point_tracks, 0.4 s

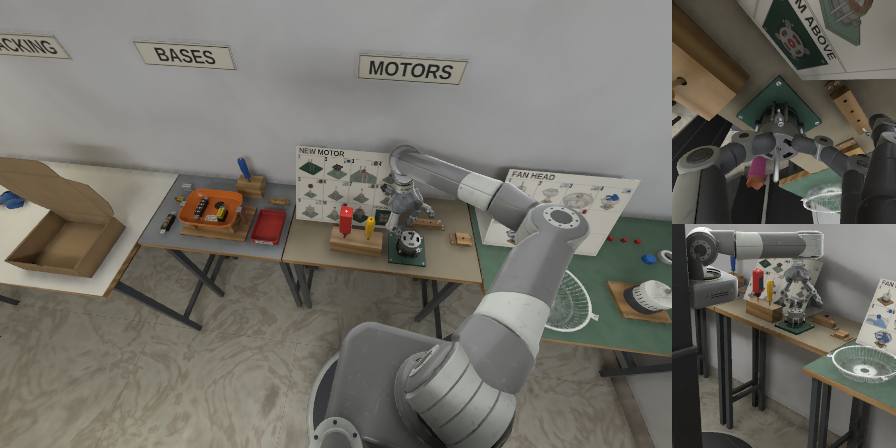R 253 11 964, 18 72 67, 79 -51 34, 18, tips 0 -22 158, 30 113 166, 0 20 160, -30 111 167. Base. Camera 910, 0 -56 -83
0: (403.5, 200.7, 0.884)
1: (400.1, 228.8, 0.958)
2: (407.4, 223.4, 0.971)
3: (0.000, -0.022, 0.158)
4: (0.030, 0.113, 0.166)
5: (0.000, 0.020, 0.160)
6: (-0.030, 0.111, 0.167)
base: (0.000, 0.000, 0.000)

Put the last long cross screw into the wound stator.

0: (429.8, 197.2, 0.872)
1: (418.0, 221.9, 0.961)
2: (425.3, 216.6, 0.975)
3: (0.000, -0.023, 0.158)
4: (0.030, 0.124, 0.157)
6: (-0.030, 0.124, 0.157)
